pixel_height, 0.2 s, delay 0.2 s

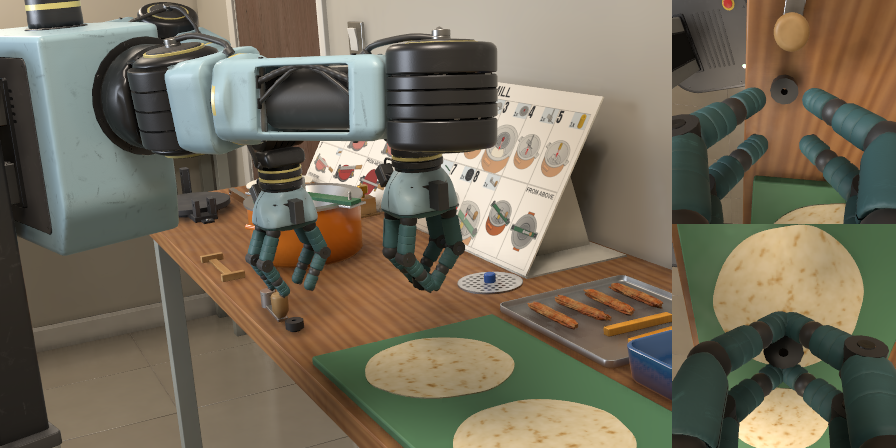R 75 365 1106, -1 100 0, 89 0 46, 0, tips 19 -2 130, 19 5 131, -19 3 130, -19 -4 130. L -98 416 1289, 0 100 0, 87 0 49, 23, tips 19 19 131, 19 -19 131, -19 -19 131, -19 19 131. Base. Camera 490, -2 25 97, 100 8 0

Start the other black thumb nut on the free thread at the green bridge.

R422275126500500500501t499506497i500489495m500492496r500510495 L289279075500500500501t500500500i500500500m500500500r500500500
